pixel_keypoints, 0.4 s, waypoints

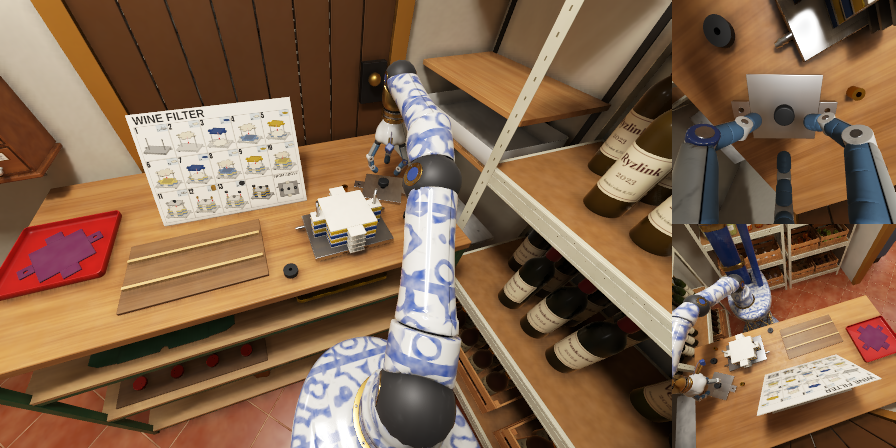R 153 -177 830, 0 68 73, -75 -49 45, 54, tips 0 -37 147, 29 17 147, -29 17 146. Base. Camera 593, 0 -67 -74

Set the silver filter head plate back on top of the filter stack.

R553381544555437546539424536t500504500i500500500m501500500 B500500500
